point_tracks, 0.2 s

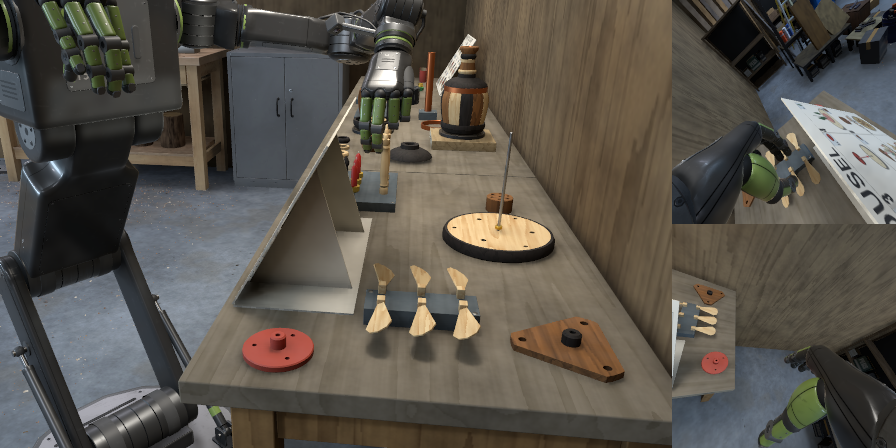R -265 -163 656, -1 93 36, 74 25 -62, 96, tips 15 -12 123, 21 106 124, 4 106 125, -13 107 122, -28 104 102. L 62 -131 936, -1 93 36, 22 -35 91, 28, tips 15 -25 125, 23 -68 125, 6 -69 125, -10 -40 66, -21 -39 59. Base. Camera 464, 1 -93 -36
0: (78.4, -43.6, 0.613)
1: (69.7, 70.6, 0.692)
2: (121.4, 81.0, 0.620)
3: (0.015, -0.012, 0.123)
4: (0.021, 0.106, 0.124)
5: (0.004, 0.106, 0.125)
6: (-0.013, 0.107, 0.122)
7: (-0.028, 0.104, 0.102)
10: (377.2, 61.3, 0.893)
11: (376.8, 136.6, 0.959)
12: (372.0, 143.5, 0.914)
13: (0.015, -0.025, 0.125)
14: (0.023, -0.068, 0.125)
15: (0.006, -0.069, 0.125)
16: (-0.010, -0.040, 0.066)
17: (-0.021, -0.039, 0.059)
base: (0.000, 0.000, 0.000)

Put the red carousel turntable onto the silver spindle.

0: (78.1, -44.0, 0.613)
1: (69.5, 70.2, 0.693)
2: (121.1, 80.7, 0.621)
10: (385.5, 64.4, 0.874)
11: (383.9, 139.8, 0.947)
12: (380.5, 149.6, 0.888)
13: (0.015, -0.017, 0.125)
14: (0.023, -0.076, 0.125)
15: (0.006, -0.077, 0.125)
17: (-0.022, -0.040, 0.059)
